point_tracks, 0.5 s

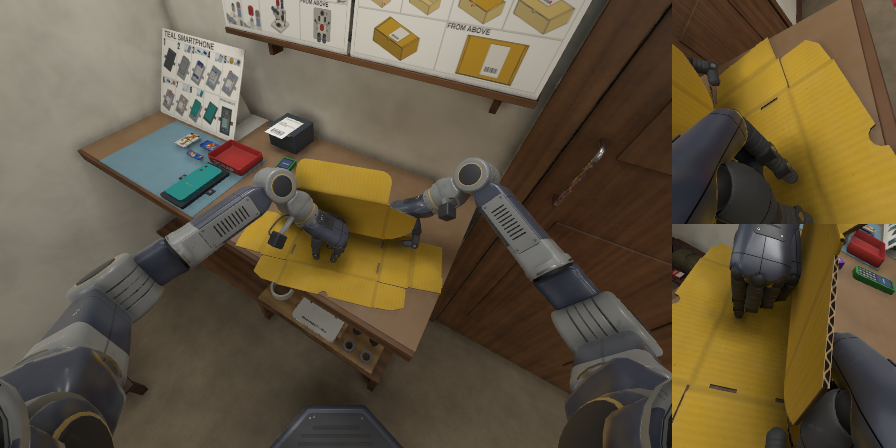R 137 45 673, -13 81 57, -88 -36 31, 29, tips 16 17 107, 16 78 107, 6 44 74, -10 40 66, -21 39 60. L -13 81 674, -3 63 77, -99 -12 7, 21, tips 14 -13 127, 18 -53 126, 6 -45 63, -10 -43 56, -22 -42 51. Base. Head 0 50. Camera 587, 0 -64 -77
0: (404.8, 199.1, 0.604)
1: (400.9, 245.1, 0.666)
2: (381.9, 237.5, 0.681)
3: (0.016, 0.017, 0.107)
4: (0.016, 0.078, 0.107)
5: (0.006, 0.044, 0.074)
6: (-0.010, 0.040, 0.066)
7: (-0.021, 0.039, 0.060)
10: (330.2, 225.5, 0.581)
11: (321.2, 255.1, 0.675)
12: (338.0, 257.3, 0.672)
13: (0.014, -0.013, 0.127)
14: (0.018, -0.053, 0.126)
15: (0.006, -0.045, 0.063)
16: (-0.010, -0.043, 0.056)
17: (-0.022, -0.042, 0.051)
base: (0.000, 0.000, 0.000)
head: (-0.001, 0.871)

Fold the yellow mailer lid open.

0: (408.6, 195.2, 0.617)
1: (400.9, 243.4, 0.667)
2: (382.7, 235.2, 0.683)
3: (0.017, 0.016, 0.106)
4: (0.016, 0.075, 0.108)
6: (-0.010, 0.040, 0.067)
7: (-0.021, 0.039, 0.059)
10: (330.8, 228.2, 0.599)
11: (324.9, 259.6, 0.688)
12: (335.3, 260.9, 0.686)
13: (0.015, -0.030, 0.126)
14: (0.017, -0.066, 0.128)
16: (-0.010, -0.044, 0.055)
